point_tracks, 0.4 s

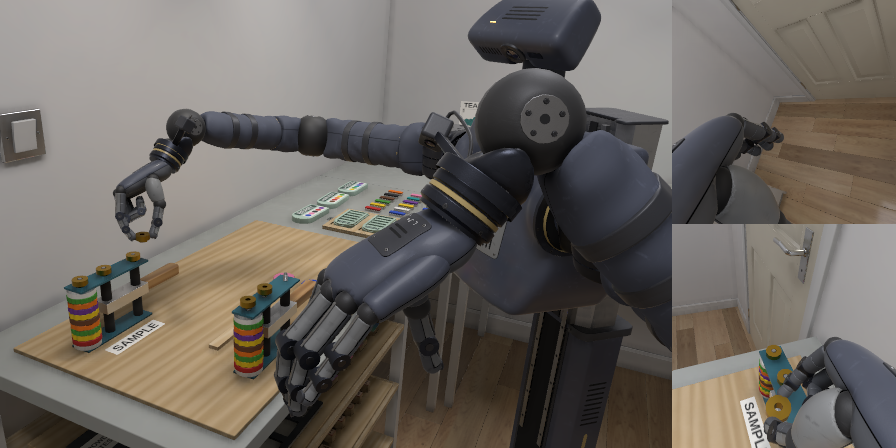R -344 15 1016, 17 98 -12, -91 11 -40, 10, tips 15 30 124, 15 65 125, 7 45 63, -10 43 55, -22 42 51. L 22 114 447, -4 94 35, 96 -7 29, 96, tips 15 12 123, 21 -106 124, 4 -106 125, -13 -107 122, -28 -104 102. Camera 1423, 4 -94 -35
0: (133.2, 166.2, 1.030)
1: (150.3, 230.4, 1.022)
2: (133.0, 232.3, 1.010)
3: (0.015, 0.030, 0.124)
4: (0.015, 0.065, 0.125)
5: (0.007, 0.045, 0.063)
6: (-0.010, 0.043, 0.055)
7: (-0.022, 0.042, 0.051)
10: (372.8, 225.4, 0.405)
11: (430.2, 358.5, 0.464)
12: (290.8, 379.2, 0.430)
13: (0.015, 0.012, 0.123)
14: (0.021, -0.106, 0.124)
15: (0.004, -0.106, 0.125)
16: (-0.013, -0.107, 0.122)
17: (-0.028, -0.104, 0.102)

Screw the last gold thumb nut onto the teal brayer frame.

0: (180.7, 171.2, 1.016)
1: (202.5, 235.1, 1.013)
2: (191.8, 237.2, 1.001)
3: (0.016, 0.042, 0.121)
4: (0.017, 0.054, 0.122)
6: (-0.010, 0.043, 0.056)
10: (373.2, 225.2, 0.405)
11: (430.4, 358.3, 0.464)
12: (291.1, 379.0, 0.430)
